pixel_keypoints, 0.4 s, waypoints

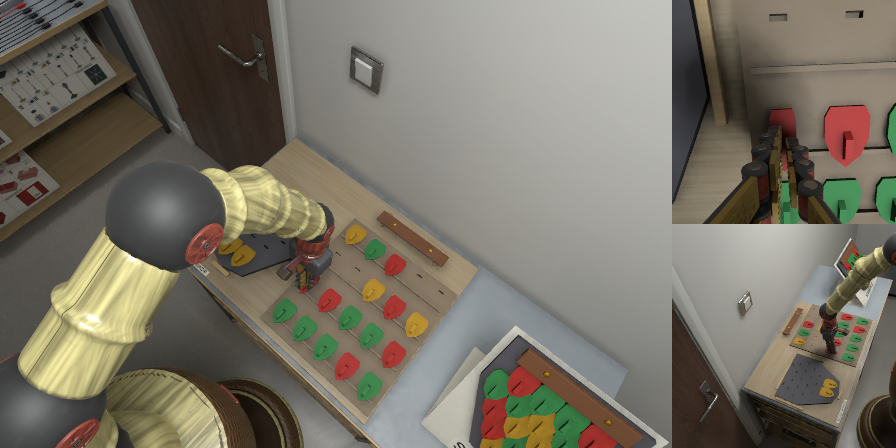R -72 147 1036, -10 54 83, 76 58 -29, 3. Base. Camera 1042, 2 -46 -89

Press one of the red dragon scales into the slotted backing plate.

R457527473455561475459566477
